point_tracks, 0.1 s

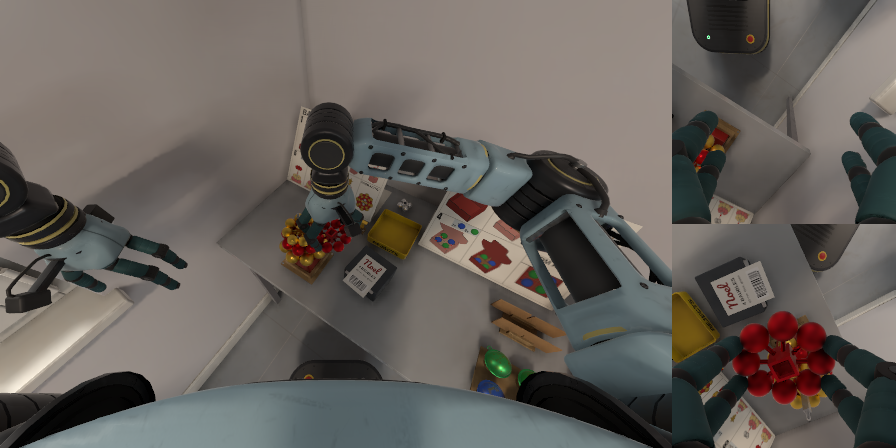R -10 17 472, 0 58 81, -89 37 -27, 62, tips 19 -40 131, 19 38 131, -19 39 131, -19 -39 131. L -330 85 376, 1 59 81, -100 3 -1, 103, tips 19 60 131, 19 -60 131, -19 -59 131, -19 59 131. Base. Head 0 54. Camera 701, 0 -58 -81
0: (329.0, 191.5, 0.374)
1: (347.0, 223.9, 0.483)
2: (312.4, 238.8, 0.461)
3: (0.019, -0.040, 0.131)
4: (0.019, 0.038, 0.131)
5: (-0.019, 0.039, 0.131)
6: (-0.019, -0.039, 0.131)
10: (69.0, 234.5, 0.279)
11: (101.3, 274.6, 0.375)
12: (175.5, 272.3, 0.376)
13: (0.019, 0.060, 0.131)
14: (0.019, -0.060, 0.131)
15: (-0.019, -0.059, 0.131)
16: (-0.019, 0.059, 0.131)
base: (0.000, 0.000, 0.000)
head: (-0.001, 0.948)

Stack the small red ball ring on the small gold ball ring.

0: (328.5, 191.6, 0.374)
1: (343.5, 225.3, 0.480)
2: (315.4, 237.4, 0.462)
3: (0.019, -0.033, 0.131)
4: (0.018, 0.027, 0.130)
5: (-0.020, 0.026, 0.130)
6: (-0.020, -0.025, 0.130)
10: (68.3, 234.8, 0.279)
11: (100.8, 274.8, 0.375)
12: (175.1, 272.4, 0.376)
base: (0.044, 0.017, 0.054)
